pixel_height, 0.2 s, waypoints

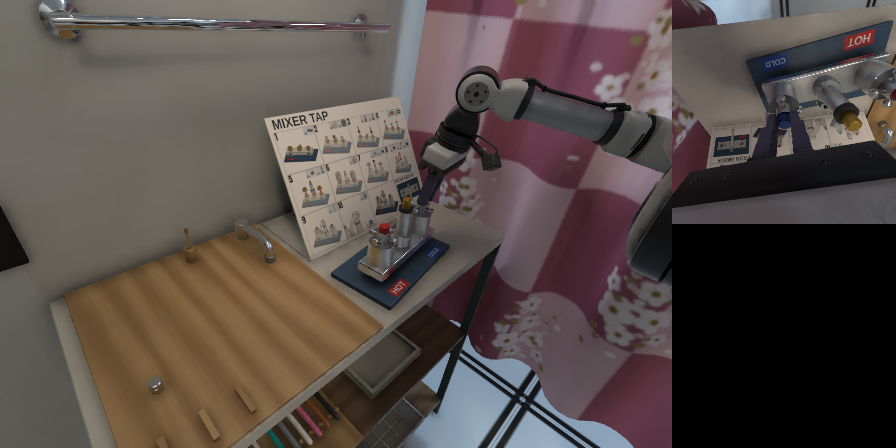R 204 317 632, -17 98 13, -64 -1 -77, 18. Base. Camera 451, 3 53 85, 100 -5 0

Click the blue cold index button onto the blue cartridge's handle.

R425199127500500500482
